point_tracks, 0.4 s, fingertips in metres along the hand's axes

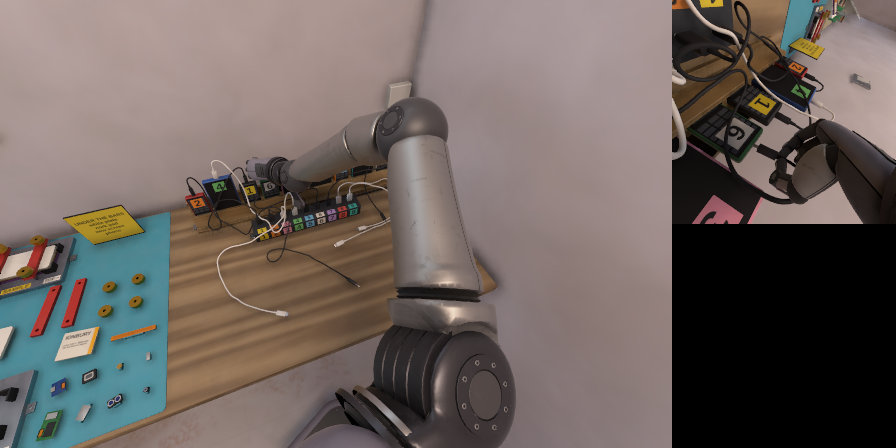R -198 -157 746, -10 -41 91, -99 7 -7, 0, tips 13 32 89, 16 43 91, 6 38 53, -8 35 48. Base. Head -45 51. Camera 1487, 0 -63 -78
0: (255.2, 176.9, 0.637)
1: (266.4, 165.5, 0.746)
2: (259.0, 165.9, 0.745)
3 thumb: (0.013, 0.032, 0.089)
4 index: (0.016, 0.043, 0.091)
5 middle: (0.006, 0.038, 0.053)
6 ring: (-0.008, 0.035, 0.048)
base: (0.000, 0.000, 0.000)
head: (-0.781, 0.892)

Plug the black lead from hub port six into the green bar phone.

0: (257.3, 178.0, 0.644)
1: (268.2, 166.9, 0.754)
2: (260.9, 167.3, 0.753)
3 thumb: (0.016, 0.046, 0.082)
4 index: (0.019, 0.030, 0.082)
5 middle: (0.006, 0.037, 0.053)
6 ring: (-0.008, 0.036, 0.047)
head: (-0.778, 0.892)
